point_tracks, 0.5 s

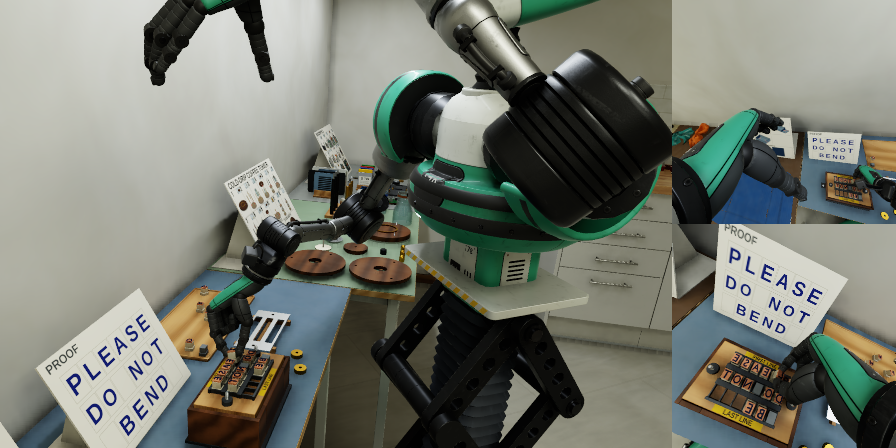R -188 227 909, 10 99 -1, -97 10 21, 3, tips 16 33 124, 16 58 125, 7 45 63, -10 43 56, -22 42 51. L -135 -172 556, -17 78 60, 94 -5 34, 96, tips 15 12 123, 21 -106 124, 4 -106 125, -13 -107 122, -28 -104 102. Base. Camera 611, 6 -95 -31
0: (224.7, 282.1, 0.910)
1: (237.1, 347.6, 0.907)
2: (225.3, 348.3, 0.912)
3: (0.016, 0.033, 0.124)
4: (0.016, 0.058, 0.125)
5: (0.007, 0.045, 0.063)
6: (-0.010, 0.043, 0.056)
7: (-0.022, 0.042, 0.051)
10: (216.5, -51.9, 0.484)
11: (264.9, 70.8, 0.576)
12: (158.0, 65.3, 0.537)
13: (0.015, 0.012, 0.123)
14: (0.021, -0.106, 0.124)
15: (0.004, -0.106, 0.125)
16: (-0.013, -0.107, 0.122)
17: (-0.028, -0.104, 0.102)
base: (0.000, 0.000, 0.000)

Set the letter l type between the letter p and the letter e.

0: (226.0, 287.8, 0.884)
1: (236.6, 351.5, 0.904)
2: (226.2, 351.0, 0.909)
3: (0.017, 0.044, 0.120)
4: (0.017, 0.049, 0.122)
7: (-0.021, 0.041, 0.052)
10: (216.6, -51.9, 0.484)
11: (264.9, 70.8, 0.576)
12: (158.1, 65.3, 0.537)
